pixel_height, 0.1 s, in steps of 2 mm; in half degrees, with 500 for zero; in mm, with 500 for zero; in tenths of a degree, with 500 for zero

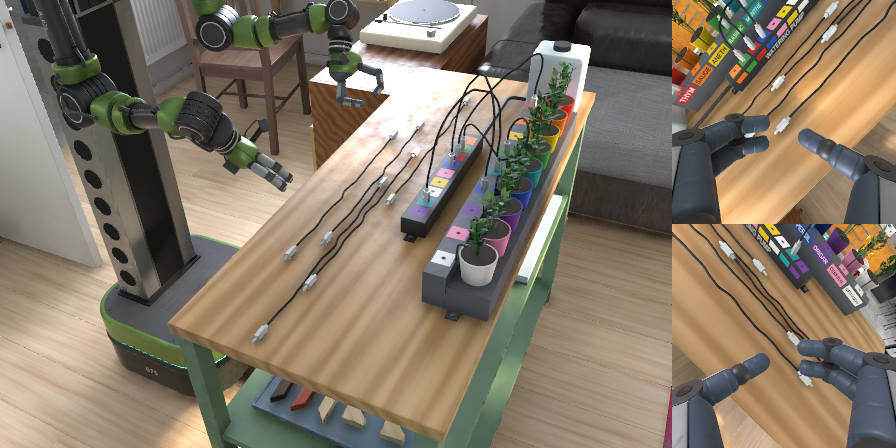R -147 725 1091, 75 64 -18, 26 -53 -80, 27, tips 0 -23 129, 12 21 130, -12 22 130. L 44 726 1461, 54 66 -52, -84 49 -23, 27, tips 0 23 130, 12 -22 131, -12 -22 130. Base. Camera 1627, -4 61 79, 100 6 0

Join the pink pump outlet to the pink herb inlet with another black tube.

R289206438478481525499t500501500i500500500m500500500 L379110438531519496501t500500500i500499500m500500500 B500500500
